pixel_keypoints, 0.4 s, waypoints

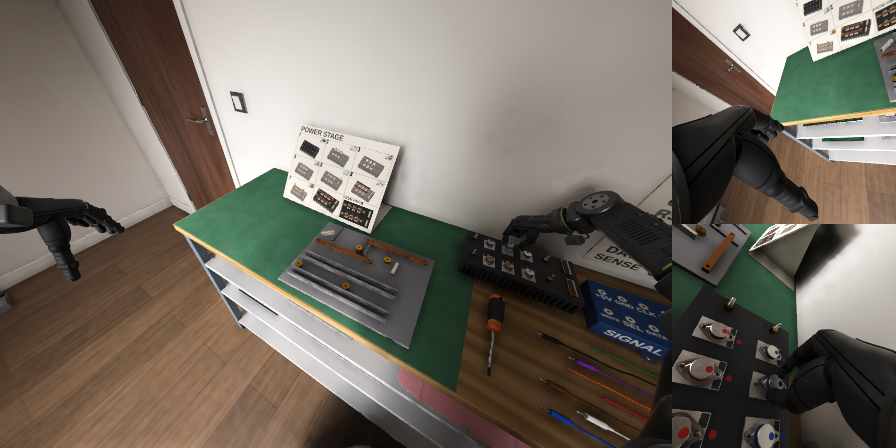R 511 57 652, 0 74 67, -62 -53 58, 7, tips 14 25 104, 14 51 106, 6 38 53, -9 36 47, -18 35 43. L -376 39 352, 0 76 65, 13 64 -75, 81, tips 13 10 103, 18 -89 104, 3 -90 105, -11 -90 102, -24 -88 86. Base. Camera 543, 0 -76 -65

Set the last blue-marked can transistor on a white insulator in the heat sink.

R696485508675534512668529504t501512496i502487496m500500500r500500500l500500500 L193435500 B500500500
